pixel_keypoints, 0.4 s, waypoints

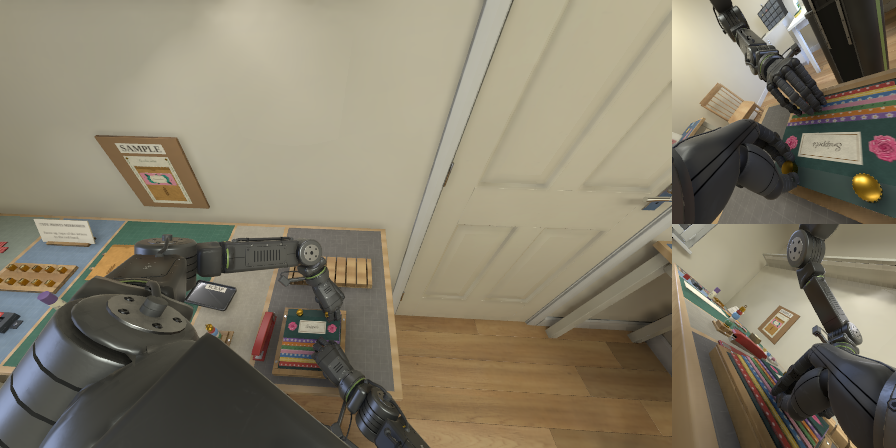R -52 332 652, -43 18 88, -51 -86 -7, 0, tips 8 34 102, 17 38 104, 3 41 106, -10 51 101, -23 40 92. L -23 250 719, 0 70 72, -66 -54 52, 13, tips 13 -26 104, 20 -51 105, 6 -52 105, -9 -34 48, -18 -34 44. Base. Head 33 46. Camera 739, 0 -69 -72

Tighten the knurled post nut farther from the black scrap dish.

R499716504481698503477689504t500498501i500499499m500496498r500499500l500500500 L490599500484630493498634508t501502500i500497500m500497500r501501500l500501500 B500500500
